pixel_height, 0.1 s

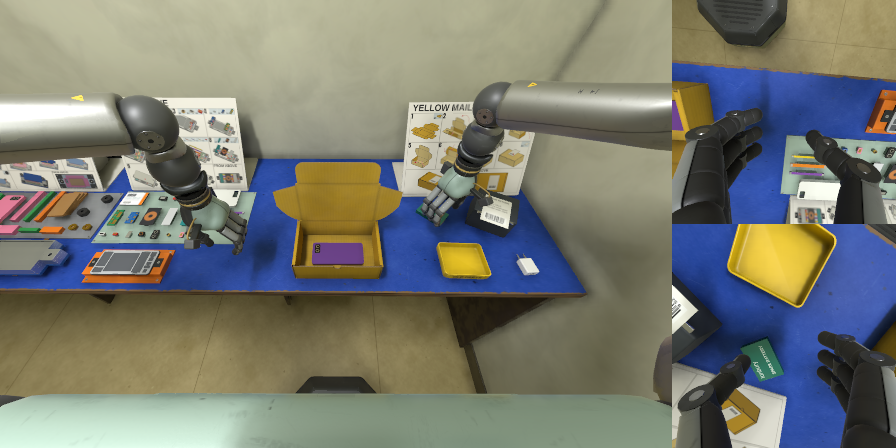R 308 535 464, -1 100 -1, -87 -1 -49, 77, tips 0 -48 145, 23 46 146, 0 47 146, -23 47 146. L -273 502 334, -1 100 0, -100 -1 0, 50, tips 0 35 144, 23 -33 146, 0 -33 146, -23 -33 146. Base. Head 0 52. Camera 642, 0 79 61, 100 0 0

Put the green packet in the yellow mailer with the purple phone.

R440200093501478500501t500499500i500500500m500500500r500501500 L222241140500500500501t500500500i500500500m500500500r500500500
